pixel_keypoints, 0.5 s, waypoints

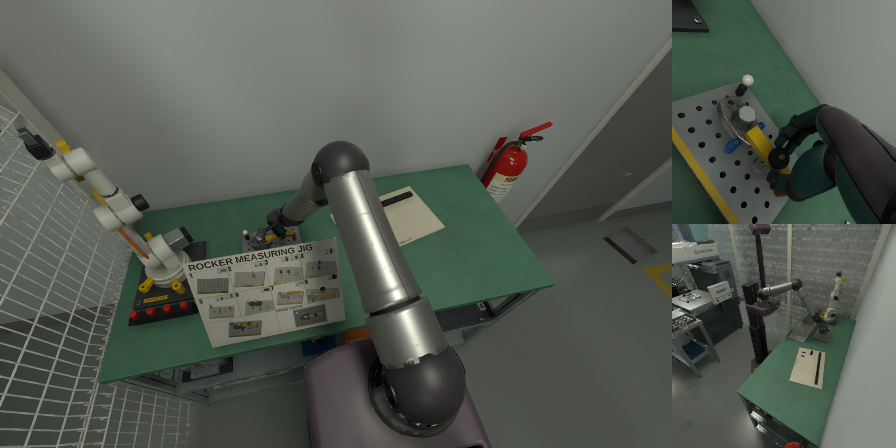R -205 31 1030, 0 60 80, -63 -62 47, 27, tips 15 26 124, 24 69 125, 6 68 126, -10 40 66, -21 39 60. Base. Head -11 53. Camera 930, 0 -60 -80

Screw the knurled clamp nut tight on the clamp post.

R438481499447516502441507496t500507500i500499500m500499500r500500500l500500500 B500500500
